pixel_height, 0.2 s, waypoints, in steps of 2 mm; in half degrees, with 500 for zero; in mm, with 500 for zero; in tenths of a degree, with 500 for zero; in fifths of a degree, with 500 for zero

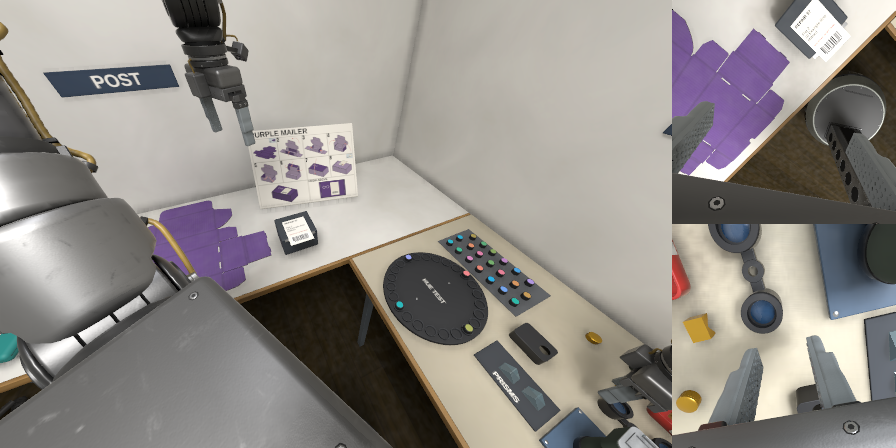R 545 536 92, 0 100 0, -92 0 -39, 38. L -228 195 493, 0 100 0, 80 0 -60, 110. Base. Head 37 44. Camera 1464, 0 69 72, 100 0 0

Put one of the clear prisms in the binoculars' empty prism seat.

R577378463500499501500 L231131634 B500500500
